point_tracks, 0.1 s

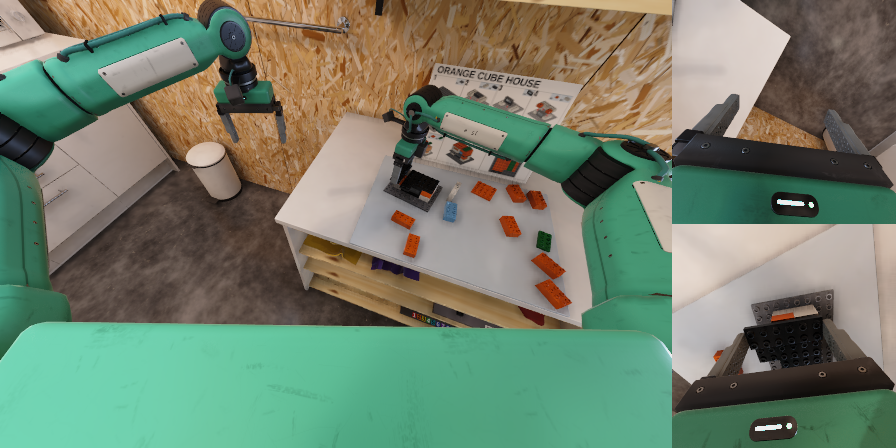R 211 -172 715, 0 56 83, 58 -67 46, 95. L -192 -217 558, 0 57 82, -100 -1 1, 110. Base. Camera 572, 0 -57 -82
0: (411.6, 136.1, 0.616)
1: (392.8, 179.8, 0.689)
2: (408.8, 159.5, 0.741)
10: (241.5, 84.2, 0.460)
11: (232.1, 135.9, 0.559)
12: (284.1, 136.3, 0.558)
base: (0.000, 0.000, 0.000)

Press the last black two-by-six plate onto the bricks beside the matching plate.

0: (411.7, 135.9, 0.617)
1: (393.7, 178.6, 0.692)
2: (408.3, 160.1, 0.740)
10: (241.6, 84.2, 0.460)
11: (232.1, 135.9, 0.559)
12: (284.1, 136.3, 0.558)
